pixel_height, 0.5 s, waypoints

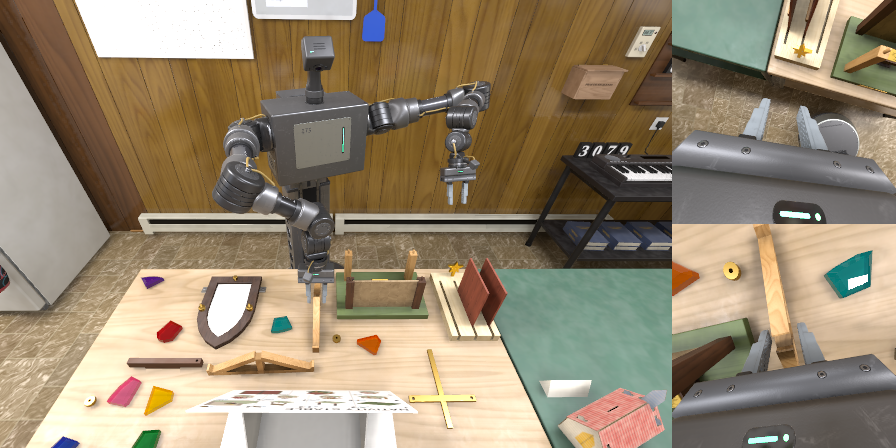R -51 815 644, 0 96 -26, -100 0 -1, 37. L 447 628 942, 8 91 -41, -100 6 -7, 39. Base. Camera 882, 1 62 79, 100 -1 0

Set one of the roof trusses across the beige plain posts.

R316295082500499500463 L456200254 B500500500
